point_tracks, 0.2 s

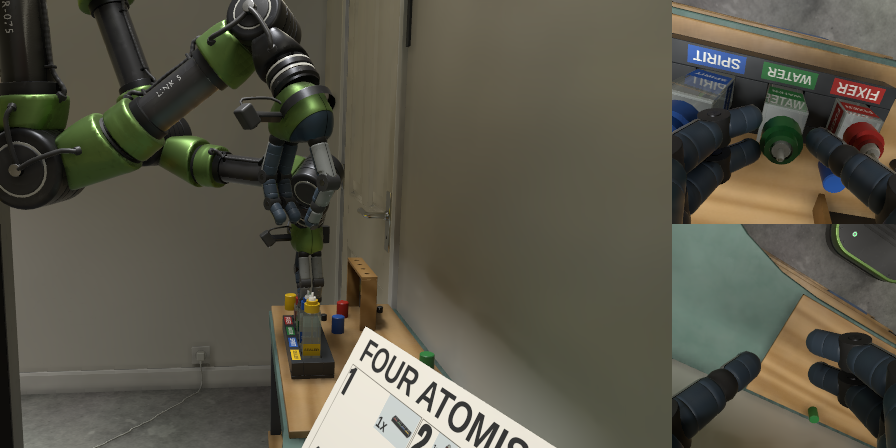R -44 -13 758, -3 99 16, -69 -14 71, 28, tips 0 -23 145, 12 22 146, -12 22 147. L -56 134 1154, -3 99 17, -27 -17 95, 27, tips 0 22 145, 12 -22 147, -12 -21 146. Base. Camera 1251, 3 -99 -16
0: (299.9, 111.0, 0.738)
1: (311.5, 214.5, 0.741)
2: (285.6, 209.6, 0.775)
3: (0.000, -0.023, 0.145)
4: (0.012, 0.022, 0.146)
5: (-0.012, 0.022, 0.147)
10: (305.4, 232.0, 1.134)
11: (301.5, 292.7, 1.176)
12: (307.2, 299.8, 1.132)
13: (0.000, 0.022, 0.145)
14: (0.012, -0.022, 0.147)
15: (-0.012, -0.021, 0.146)
base: (0.000, 0.000, 0.000)

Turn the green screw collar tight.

0: (299.9, 111.1, 0.739)
1: (311.4, 214.6, 0.741)
2: (285.6, 209.6, 0.775)
10: (305.5, 231.9, 1.134)
11: (301.7, 292.8, 1.175)
12: (307.1, 299.6, 1.133)
13: (0.000, 0.020, 0.146)
14: (0.012, -0.019, 0.147)
15: (-0.012, -0.019, 0.147)
